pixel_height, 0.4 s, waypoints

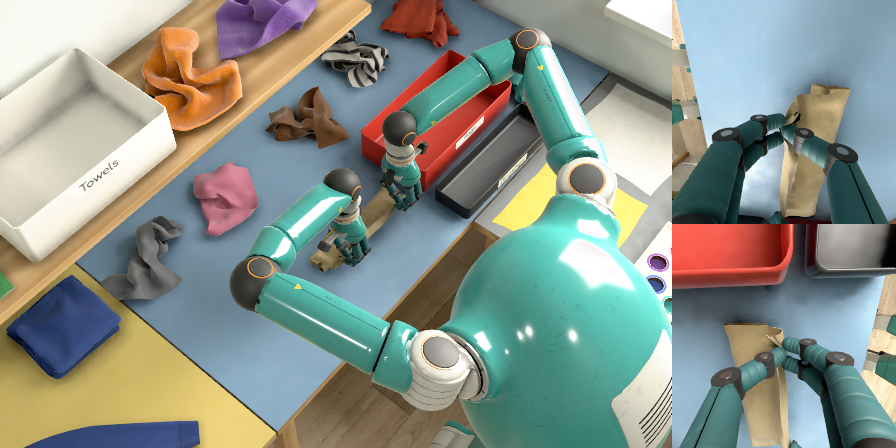R 86 1562 1145, 3 100 -3, 76 -4 -64, 0, tips 0 -6 144, 12 6 146, -12 4 145. L -32 1559 1004, 3 100 -1, -77 3 64, 0, tips 0 6 143, 12 -7 145, -12 -7 145. Base. Camera 1614, -3 82 57, 100 4 0

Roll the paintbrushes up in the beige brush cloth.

R403205039t500507497i500494497m500496498 L351259040t500495497i500504498m500505498
